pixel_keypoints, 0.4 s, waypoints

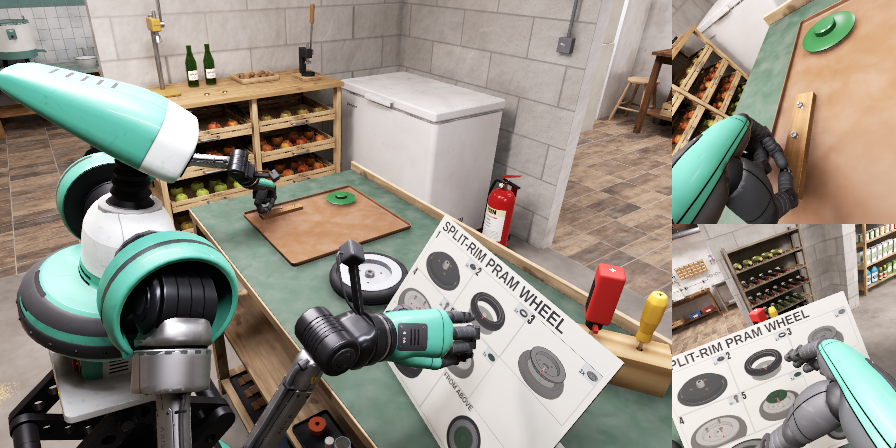R 137 140 710, 23 11 97, 97 3 -24, 96, tips 15 -12 123, 21 106 124, 4 106 125, -13 107 122, -28 104 102. L -212 -37 1487, 1 88 48, -39 45 -81, 0, tips 18 -35 106, 19 -54 108, 6 -44 69, -10 -40 62, -21 -40 55. Base. Camera 1523, 0 -88 -48

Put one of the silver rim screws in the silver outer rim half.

R586652500 L428425499t500498499i500502499m500500500r500499499l500500500 B500500500
